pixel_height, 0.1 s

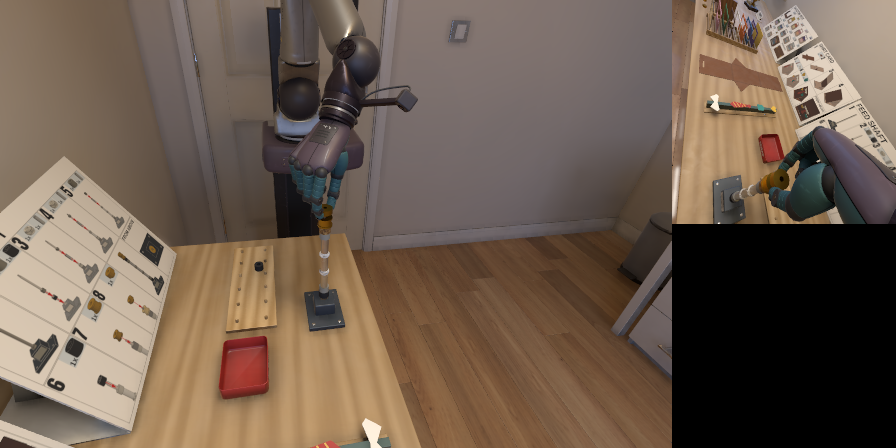R -10 289 496, 0 100 0, -50 0 -86, 9, tips 15 29 125, 15 63 125, 7 44 69, -10 40 60, -21 39 55. Camera 533, 2 54 84, 100 -3 0

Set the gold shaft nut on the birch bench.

R324206246500477500491t501511498i501492498m500500497r500501497l500501498
